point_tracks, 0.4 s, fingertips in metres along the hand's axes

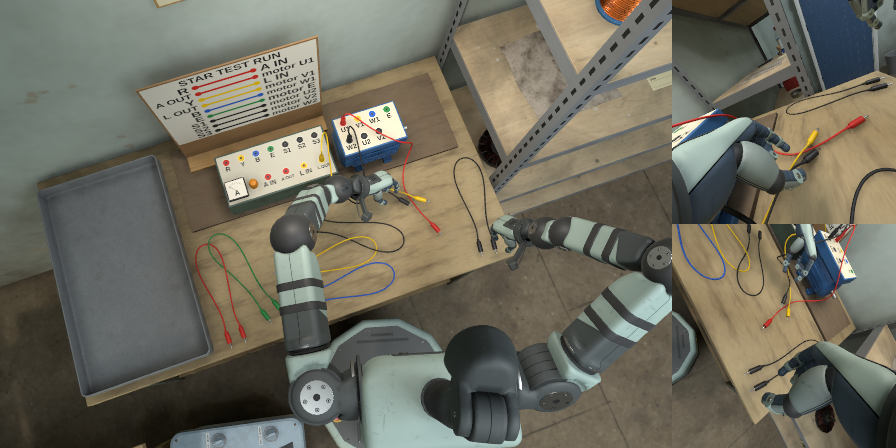R 416 48 1322, 18 50 85, -54 -67 51, 17, tips 13 19 104, 12 60 105, 6 36 62, -8 34 55. L 147 -75 1430, 38 40 83, -71 71 -2, 17, tips 13 -18 104, 13 -60 105, 6 -36 62, -8 -33 55. Base. Camera 2268, 0 -24 -97
0: (505.8, 218.0, 1.220)
1: (506.2, 247.4, 1.313)
2: (495.9, 237.1, 1.331)
3 thumb: (0.013, 0.019, 0.104)
4 index: (0.012, 0.060, 0.105)
5 middle: (0.006, 0.036, 0.062)
6 ring: (-0.008, 0.034, 0.055)
10: (375.1, 173.9, 1.330)
11: (384.3, 200.0, 1.430)
12: (394.0, 190.2, 1.430)
13 thumb: (0.013, -0.018, 0.104)
14 index: (0.013, -0.060, 0.105)
15 middle: (0.006, -0.036, 0.062)
16 ring: (-0.008, -0.033, 0.055)
base: (0.000, 0.000, 0.000)

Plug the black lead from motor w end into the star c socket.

0: (505.7, 218.0, 1.220)
1: (506.2, 247.4, 1.313)
2: (495.9, 237.1, 1.331)
4 index: (0.012, 0.061, 0.105)
5 middle: (0.006, 0.036, 0.063)
6 ring: (-0.008, 0.035, 0.055)
10: (373.6, 167.6, 1.373)
11: (390.6, 197.4, 1.454)
12: (398.3, 186.5, 1.459)
14 index: (0.013, -0.061, 0.105)
15 middle: (0.006, -0.037, 0.063)
16 ring: (-0.008, -0.034, 0.054)
